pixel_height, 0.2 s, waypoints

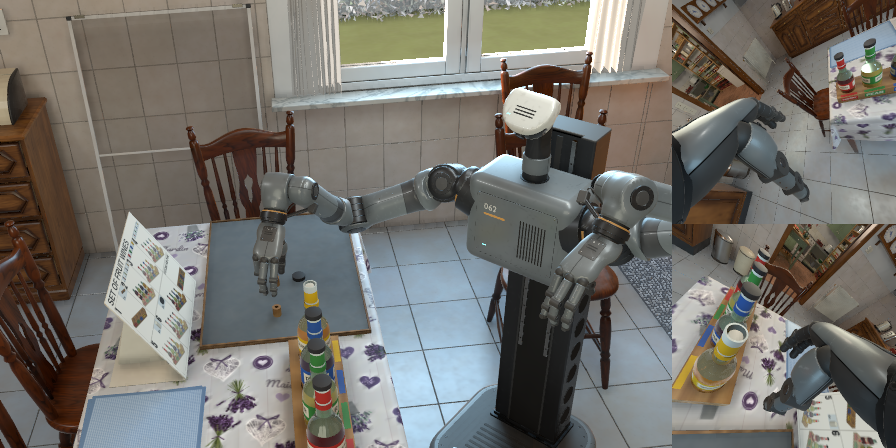R -191 1058 1456, -3 100 -2, -24 -2 -97, 74, tips 17 1 123, 28 91 125, 6 92 124, -13 40 66. L 392 862 1084, -1 100 0, 78 1 62, 96, tips 17 13 122, 29 -106 123, 6 -107 125, -18 -107 121. Base. Camera 1321, -2 53 85, 100 4 0

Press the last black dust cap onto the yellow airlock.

R274275235501503499501t500499500i500500500m500500500r500500500 L570301459500500500500 B500500500
